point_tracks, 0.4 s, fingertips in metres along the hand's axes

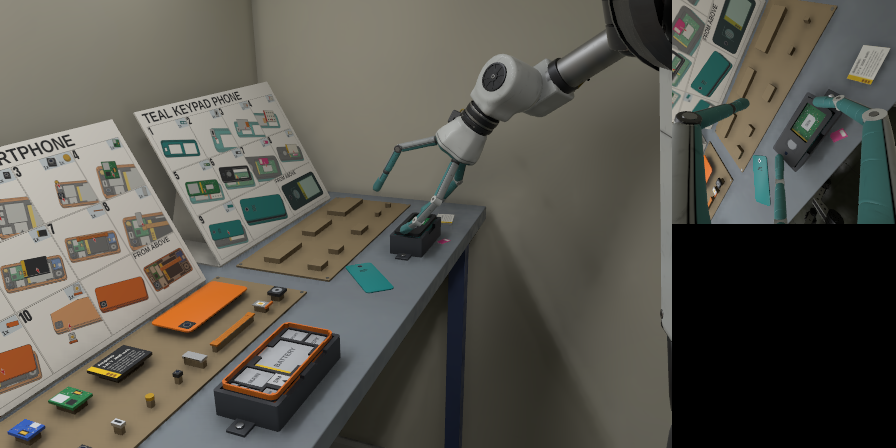R 128 -26 1155, -51 69 52, 74 65 -13, 113, tips 0 -66 200, 55 24 197, -58 24 198. Base. Camera 431, -4 -94 -33
0: (443.7, 160.6, 1.093)
1: (377.5, 185.4, 1.164)
2: (432.1, 232.3, 1.146)
3 thumb: (0.000, -0.066, 0.200)
4 index: (0.055, 0.024, 0.197)
5 middle: (-0.058, 0.024, 0.198)
base: (0.000, 0.000, 0.000)

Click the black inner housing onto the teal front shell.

0: (442.6, 156.5, 1.096)
1: (377.0, 184.5, 1.156)
2: (427.2, 226.0, 1.148)
4 index: (0.051, 0.027, 0.199)
5 middle: (-0.052, 0.026, 0.199)
